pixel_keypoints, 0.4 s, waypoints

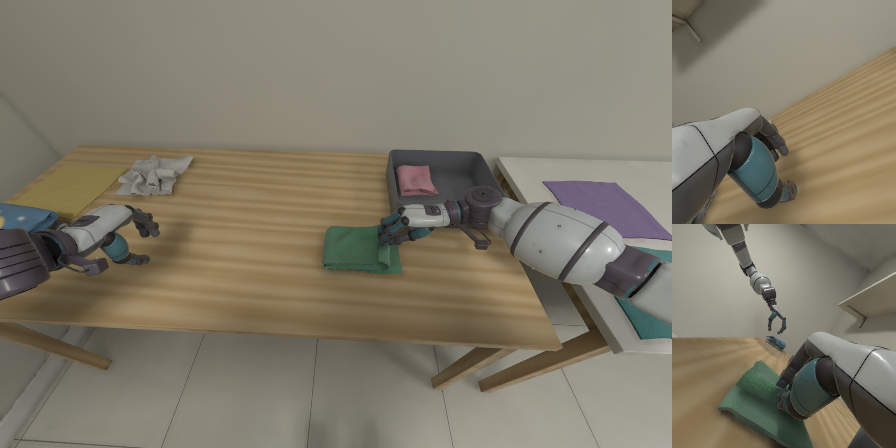R 142 44 706, -62 52 59, -79 -39 -48, 1, tips 21 45 153, 28 68 155, 5 65 157. L -437 47 581, -1 44 90, 9 89 -44, 44, tips 21 -26 153, 30 -90 155, 6 -91 154. Base. Head 0 49. Camera 1395, 0 -66 -75

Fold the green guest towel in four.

R583486499555527510543517489t501485500i502517500m501519497 L268494500307551498315508503t500500500m500500500 B500500500
